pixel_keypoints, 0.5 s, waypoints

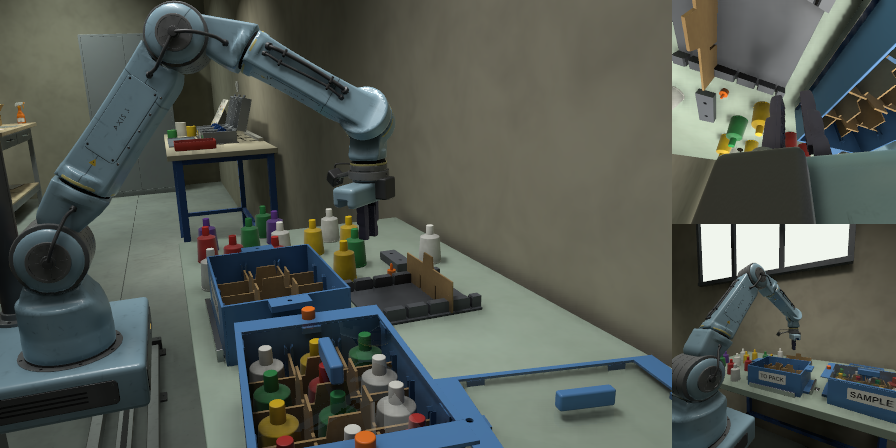R 61 10 988, 5 97 24, -61 22 -76, 16. Base. Camera 401, -4 -97 -25

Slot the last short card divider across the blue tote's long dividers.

R593416538603512528585515546
